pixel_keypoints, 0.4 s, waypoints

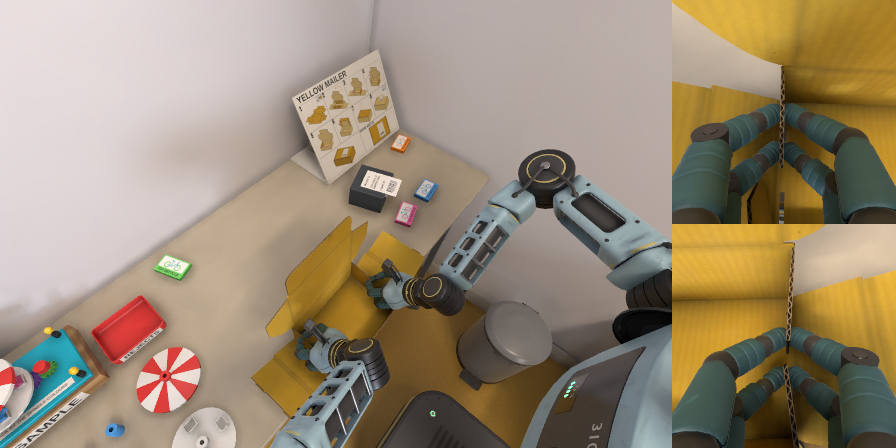R 98 166 842, -53 10 84, 64 -61 48, 0, tips 19 -3 130, 19 10 131, -19 9 131, -19 -4 130. L -62 274 746, -52 15 84, 60 -63 49, 0, tips 19 5 130, 19 -8 130, -19 -8 131, -19 5 131. Base. Camera 1595, 3 -60 -80

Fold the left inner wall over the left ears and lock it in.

R567598506532599504539588508t500521487i500468479m500470479r500530478 L497688503473668503467678503t500481489i500530480m500532478r500469477 B500500500
